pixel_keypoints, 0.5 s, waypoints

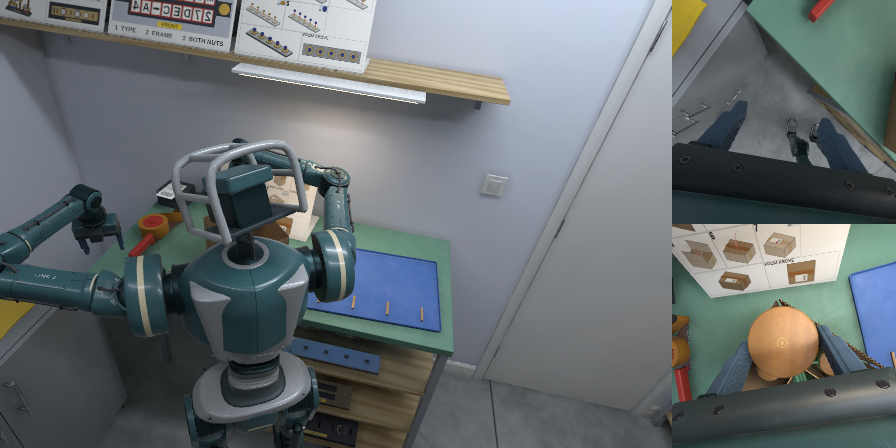R -291 -118 1467, 0 49 87, 98 17 -9, 76. L -689 70 1271, -16 66 73, 94 -12 31, 83. Base. Camera 1104, 10 -80 -59

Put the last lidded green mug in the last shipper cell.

R411476564405498560428505560 L259493500 B500500500
